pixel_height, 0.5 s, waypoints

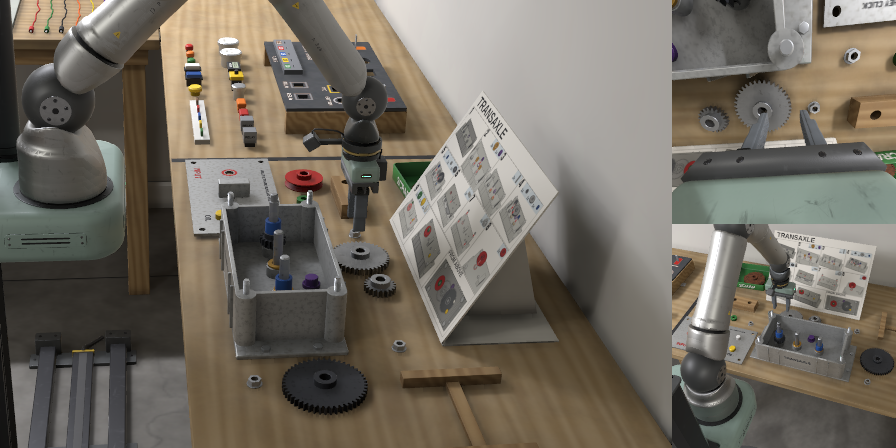R 88 891 1764, 0 100 0, -17 0 99, 45. Camera 957, 3 46 89, 100 -6 0

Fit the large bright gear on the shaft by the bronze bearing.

R359237045500500500500
